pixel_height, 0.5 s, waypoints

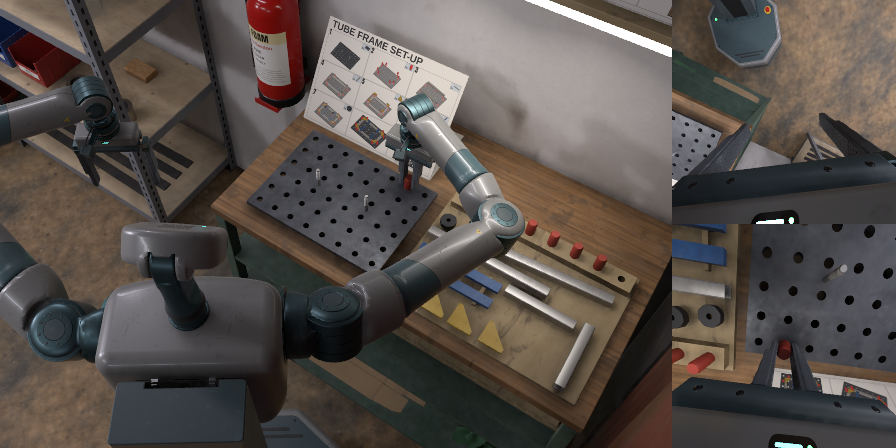R 159 1452 1126, 0 100 0, -82 0 57, 23. L -512 1272 1006, 0 100 0, -100 0 -2, 128. Base. Camera 1510, -2 82 56, 100 2 0

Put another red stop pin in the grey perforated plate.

R409178065500500500512 L125177238500500500500 B500500500
